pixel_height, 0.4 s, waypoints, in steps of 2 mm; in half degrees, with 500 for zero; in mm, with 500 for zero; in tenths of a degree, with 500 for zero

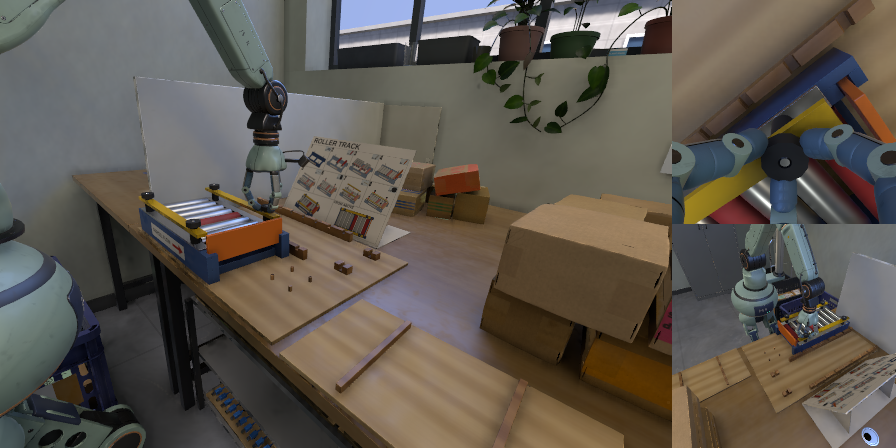R -159 234 747, 0 100 -1, -37 -1 -93, 24, tips 0 -20 146, 17 10 146, -17 10 146. Base. Camera 1108, 2 34 94, 100 -6 0

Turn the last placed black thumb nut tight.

R266204437500506500507t500496500i502502500m497501500
